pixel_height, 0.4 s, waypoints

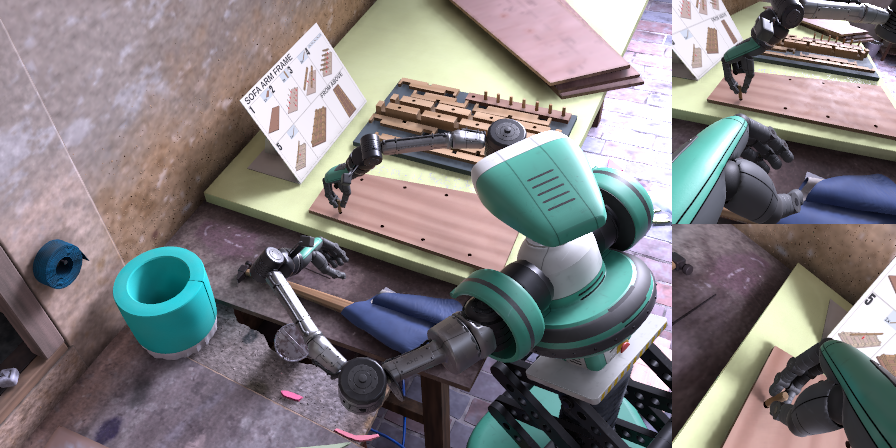R -154 1354 1406, -2 100 -7, -87 2 49, 0, tips 14 38 124, 24 55 125, 6 52 125, -10 42 59, -21 41 53. L -142 1273 1105, 66 75 -4, -4 -1 -100, 31, tips 15 -24 124, 22 -70 126, 4 -70 125, -13 -71 121, -27 -72 109. Base. Camera 1445, -9 71 70, 99 12 0

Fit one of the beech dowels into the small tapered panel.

R339203085500500498499t502505498i499495498m500499500r500500501l500500501 L340266172500500500501t500500500m500500500r500499500l500500500 B500500500
